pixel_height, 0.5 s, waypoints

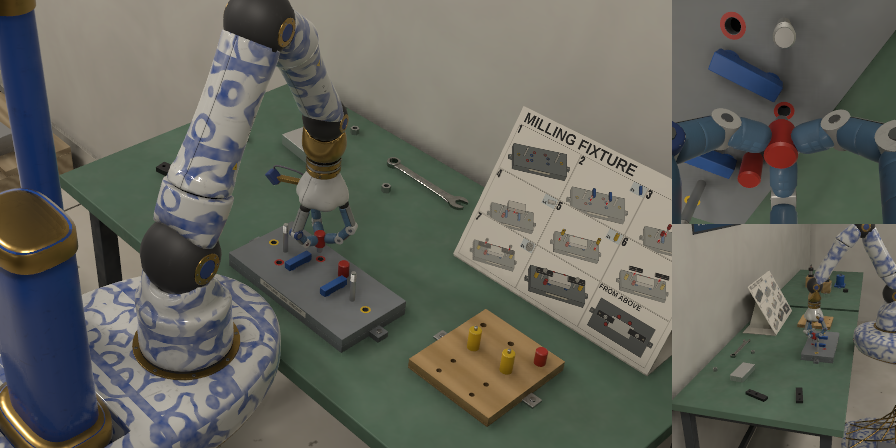R 15 1123 1462, 0 100 0, 74 0 67, 15, tips 0 -18 132, 13 7 132, -12 7 132. Base. Camera 1196, 2 60 80, 100 -4 0

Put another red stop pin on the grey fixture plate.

R321244061501500502486t500505497i491495494m509495494 B500499500
